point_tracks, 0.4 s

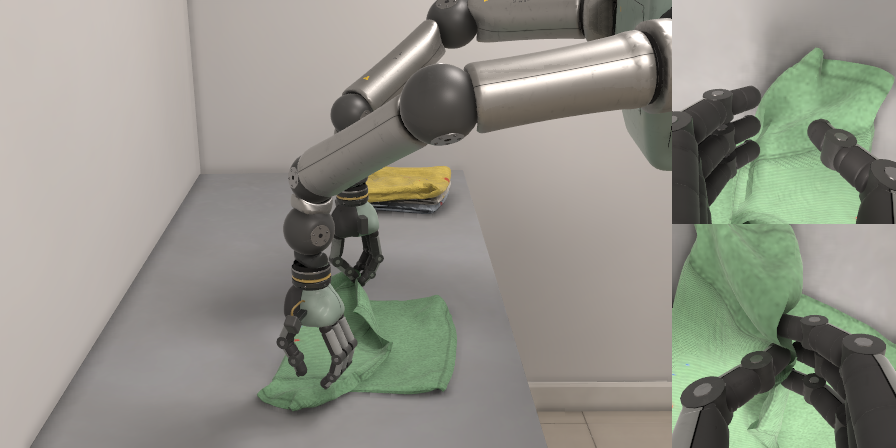R 38 96 1793, 5 94 34, 94 -16 31, 0, tips 0 -4 142, 23 2 144, 0 13 148, -23 2 144. L -30 227 1477, 4 94 33, -91 -10 39, 34, tips 0 27 145, 23 -25 146, 0 -25 147, -23 -25 147. Base. Camera 763, -3 -94 -33
0: (352.2, 214.0, 1.753)
1: (350.3, 274.4, 1.790)
2: (360.1, 272.5, 1.797)
3: (0.000, -0.004, 0.142)
4: (0.023, 0.002, 0.144)
5: (0.000, 0.013, 0.148)
6: (-0.023, 0.002, 0.144)
10: (311.7, 297.8, 1.437)
11: (300.0, 365.3, 1.487)
12: (331.3, 370.8, 1.466)
13: (0.000, 0.027, 0.145)
14: (0.023, -0.025, 0.146)
15: (0.000, -0.025, 0.147)
16: (-0.023, -0.025, 0.147)
base: (0.000, 0.000, 0.000)

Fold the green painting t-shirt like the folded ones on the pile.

0: (352.2, 214.0, 1.753)
1: (350.3, 274.4, 1.791)
2: (360.1, 272.5, 1.797)
3: (0.000, 0.002, 0.139)
5: (0.000, 0.002, 0.144)
10: (310.6, 305.5, 1.442)
11: (299.0, 372.3, 1.493)
12: (330.1, 378.1, 1.471)
14: (0.023, -0.026, 0.146)
